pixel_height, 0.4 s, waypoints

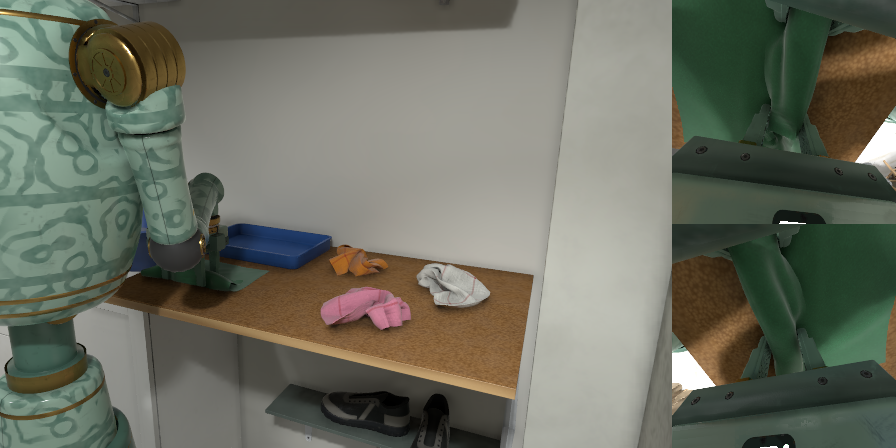R -302 423 1108, -1 100 1, 43 -1 90, 37. L -399 424 1154, 0 100 -1, -44 0 -90, 38. Base. Camera 440, 0 25 97, 100 -1 0

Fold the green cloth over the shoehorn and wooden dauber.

R207277017500500500496 L172270016500500500495 B500500500
